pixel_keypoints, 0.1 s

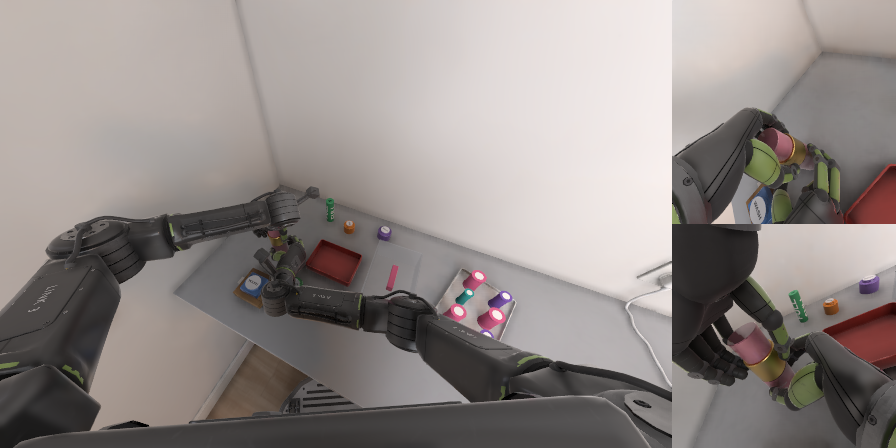R -174 68 710, -58 -19 79, 76 -49 44, 39, tips 15 20 124, 24 75 126, 6 73 125, -10 43 56, -22 42 51. L -178 32 676, -1 64 77, 71 54 -45, 47, tips 17 -17 124, 22 -79 126, 4 -79 126, -13 -72 122, -27 -74 109. Base. Head -3 50. Camera 638, 0 -65 -76

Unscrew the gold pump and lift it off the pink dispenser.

R461549503438537508450526499t503538486i497477494m499481493r500500500l500500500 L432473498443532479438498517t499513500i500489500m500489499r500485500l500484500 B500500500 E501500
